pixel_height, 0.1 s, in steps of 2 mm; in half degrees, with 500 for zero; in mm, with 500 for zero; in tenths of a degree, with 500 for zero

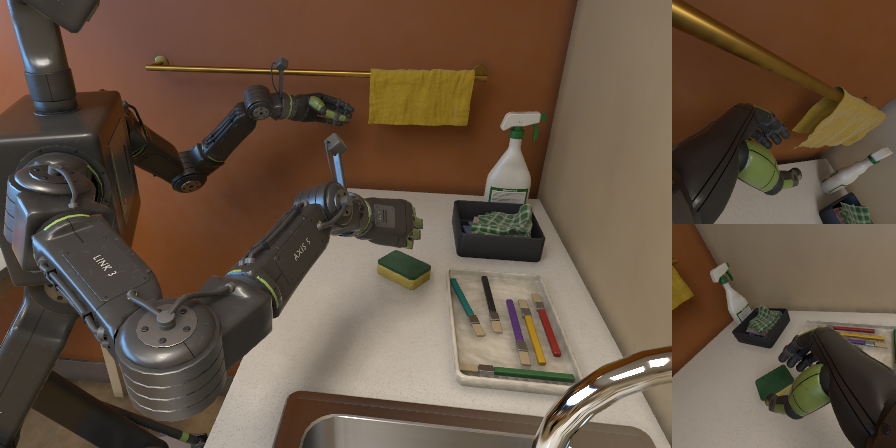R 87 402 787, 0 61 79, 100 -2 2, 47, tips 15 15 125, 21 77 125, 4 77 125, -13 78 122, -28 80 109. L 27 335 1250, 93 30 -21, -23 2 -97, 43, tips 15 -18 124, 21 -76 125, 4 -76 125, -12 -76 122, -27 -79 109. Base. Camera 1483, 0 46 89, 100 0 0

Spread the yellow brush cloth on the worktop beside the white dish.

R380221540505499502499t500500500i500499500m500499500r500500500l500500500 L345113573498497497500t500500500i500500500l500500500 B500500500
